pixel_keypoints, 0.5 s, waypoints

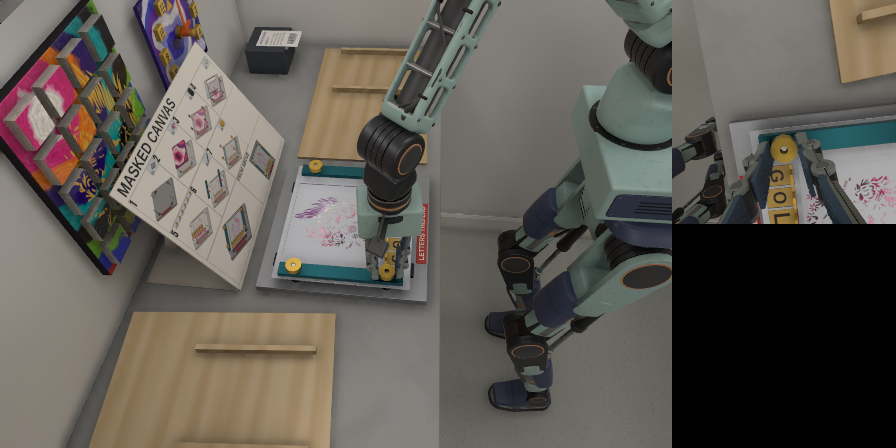R 89 75 851, 6 62 78, -100 5 4, 29. Base. Camera 799, -6 -62 -78

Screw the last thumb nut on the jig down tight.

R552499499556575487545550512 B500500500
